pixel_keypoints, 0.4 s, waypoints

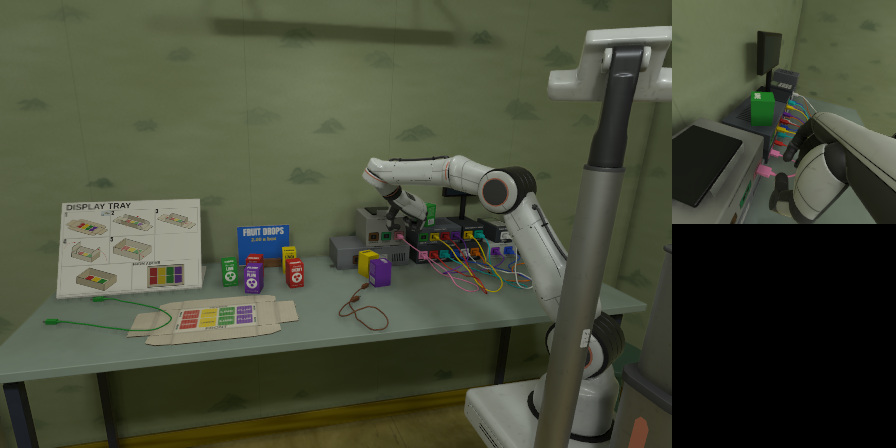R 238 22 1446, -8 76 64, 98 -4 17, 10, tips 24 44 155, 25 90 157, 9 61 105, -14 57 93, -30 55 84. Base. Camera 1391, 1 -96 -27

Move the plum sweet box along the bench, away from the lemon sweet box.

R573468500561508500572508501t500500500i500499500m500500500r500500500l500500500 B500526501
